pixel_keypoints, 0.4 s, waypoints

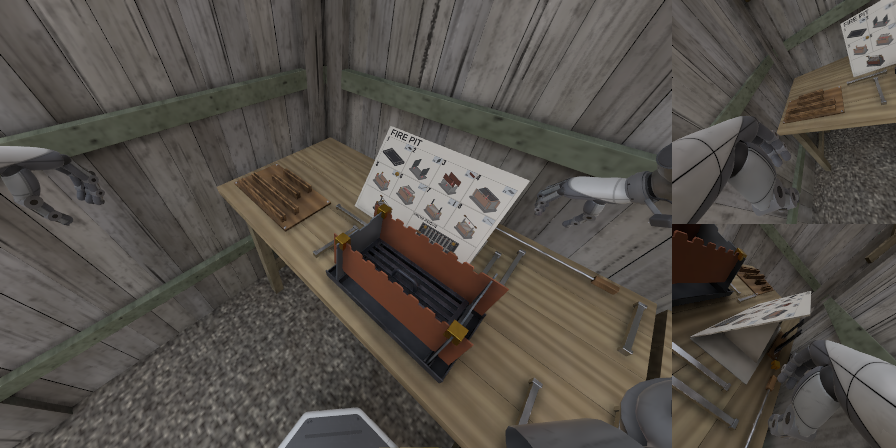R 568 -20 624, 8 54 84, -68 -59 44, 46, tips 14 20 134, 25 82 135, 6 81 136, -11 82 132. L -476 -31 445, 0 69 72, -19 71 -68, 39, tips 14 -23 134, 25 -78 136, 6 -78 135, -11 -80 131. Base. Camera 602, 0 -69 -72

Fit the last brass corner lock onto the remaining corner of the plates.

R698446643684489641659473623t500500500i500500500m500500500r500500500 L181385500227492495259457504t500500500i499500500r500500500 B500500500
